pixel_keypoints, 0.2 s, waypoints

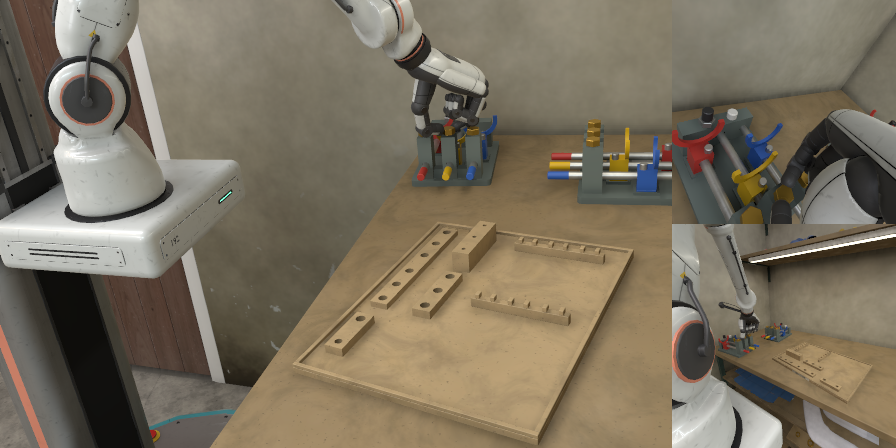R 210 -167 1337, 7 80 59, 95 -23 21, 7, tips 24 46 154, 25 86 158, 9 64 89, -14 60 79, -31 59 72. Base. Camera 541, -13 -90 -42

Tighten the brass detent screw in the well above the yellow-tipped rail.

R615275501603368498618362502t500496500i500502499m500499500r500501500l501499501 B500500500
